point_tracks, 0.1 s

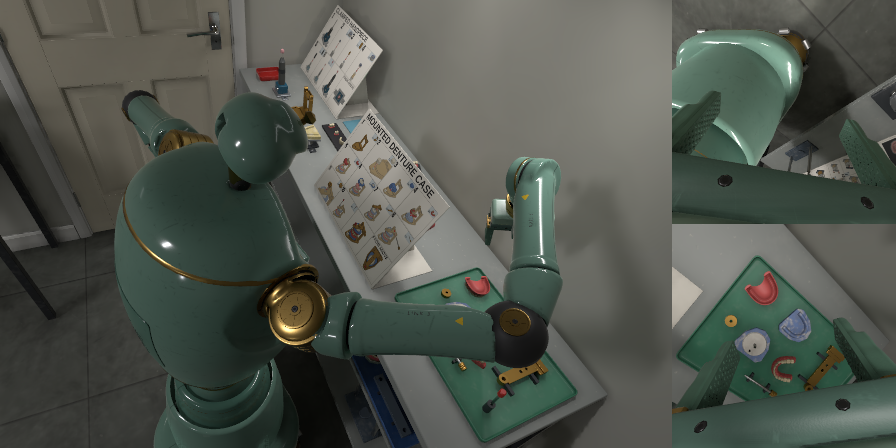R 383 36 900, 17 55 82, 97 6 -24, 87. L -425 108 1341, -2 85 53, 61 -41 68, 110. Base. Camera 1744, 11 -68 -72
0: (522.1, 207.9, 0.802)
1: (485.0, 237.8, 0.913)
2: (537.8, 241.4, 0.887)
10: (198.1, 224.9, 1.278)
11: (219.8, 247.4, 1.385)
12: (186.5, 265.8, 1.297)
base: (0.000, 0.000, 0.000)

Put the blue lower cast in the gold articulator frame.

0: (530.8, 233.3, 0.817)
1: (493.9, 263.6, 0.923)
2: (545.2, 261.4, 0.905)
10: (198.1, 225.0, 1.278)
11: (219.8, 247.4, 1.385)
12: (186.5, 265.8, 1.297)
